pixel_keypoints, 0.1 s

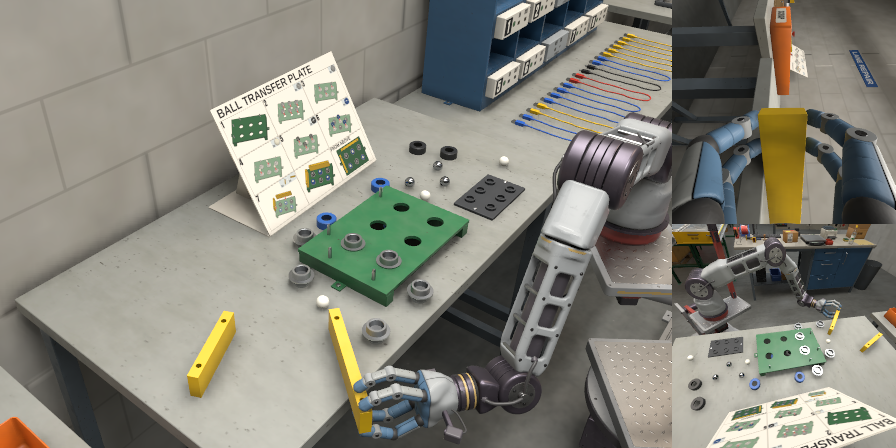R 46 295 1075, -98 12 -16, 0 -81 -59, 45, tips 19 -31 146, 18 30 146, -18 29 146, -18 -32 146. Base. Camera 892, 1 -81 -58

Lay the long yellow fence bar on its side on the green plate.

R598754499527786494528757504t500540481i500449469m500449470r500553469 B500500500
